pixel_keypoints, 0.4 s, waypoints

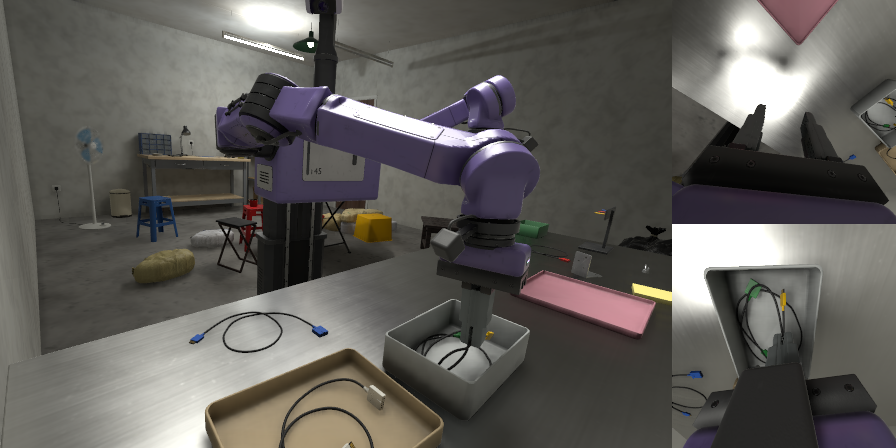R 179 141 422, -3 98 20, 78 14 -61, 3. L 291 -41 690, -7 97 22, -29 19 -94, 51. Base. Camera 277, 6 -97 -22

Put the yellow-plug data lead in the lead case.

R646564500622689507650704489 L645384500 B500500500
